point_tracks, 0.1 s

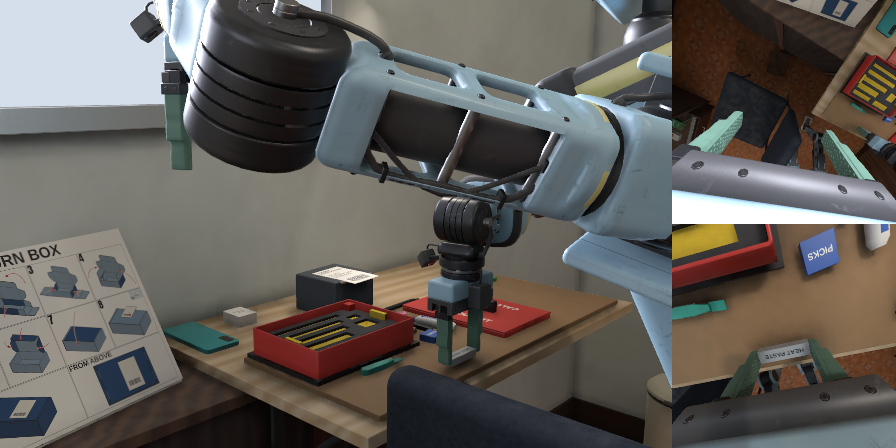R 196 199 1102, 1 98 19, 70 -14 70, 67. L -122 -75 740, 0 98 19, 51 -16 84, 110. Base. Camera 438, -1 -98 -19
0: (460.4, 275.1, 1.080)
1: (442.3, 356.0, 1.072)
2: (474.2, 341.4, 1.132)
10: (216.7, 35.6, 0.717)
11: (257.6, 148.1, 0.794)
12: (177.1, 157.2, 0.685)
base: (0.000, 0.000, 0.000)

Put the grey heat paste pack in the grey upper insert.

0: (448.3, 254.4, 1.082)
1: (430.5, 335.0, 1.075)
2: (462.5, 321.6, 1.134)
10: (216.6, 35.5, 0.717)
11: (257.5, 148.0, 0.794)
12: (177.1, 157.2, 0.685)
